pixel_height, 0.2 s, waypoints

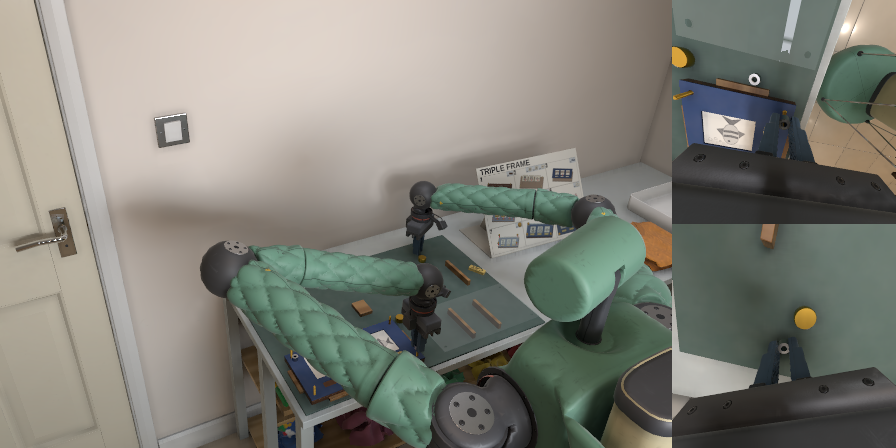R 288 1166 1703, 0 100 0, -54 0 -84, 14. L 229 1125 1203, 0 100 0, 45 0 -89, 14. Base. Camera 1188, 1 53 85, 100 -1 0

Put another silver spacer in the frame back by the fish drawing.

R418240056500500500495 L417348047500500500495 B500500500
